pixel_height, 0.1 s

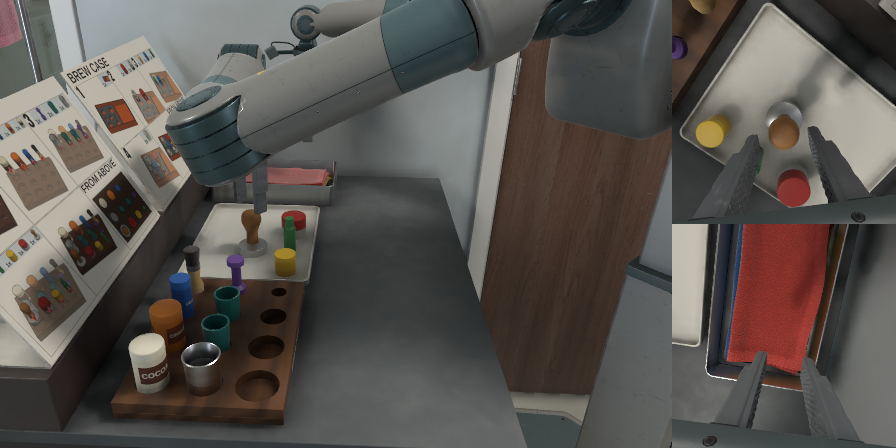R -62 428 1314, 0 100 0, 3 0 100, 39. L -160 456 979, 0 100 0, -69 0 73, 54. Base. Camera 571, 1 46 89, 100 -1 0

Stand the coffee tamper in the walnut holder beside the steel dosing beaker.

R307133143 L250204108 B500500500
